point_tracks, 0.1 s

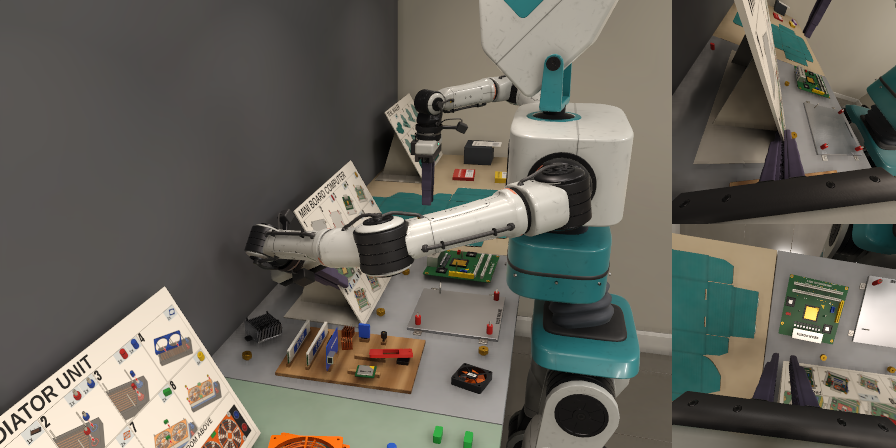R 246 -67 1710, 3 93 35, -31 35 -88, 20. L 11 129 1405, 58 36 73, 81 -39 -44, 3. Base. Camera 722, -3 -93 -36
0: (427.5, 154.4, 1.668)
1: (428.0, 195.6, 1.728)
2: (425.3, 200.2, 1.693)
10: (306.7, 264.8, 1.317)
11: (344.0, 279.8, 1.400)
12: (335.7, 283.4, 1.410)
base: (0.000, 0.000, 0.000)

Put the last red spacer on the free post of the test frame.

0: (427.6, 154.3, 1.667)
1: (428.1, 195.5, 1.728)
2: (425.4, 200.1, 1.693)
10: (306.7, 264.6, 1.317)
11: (350.9, 276.7, 1.392)
12: (329.1, 286.3, 1.418)
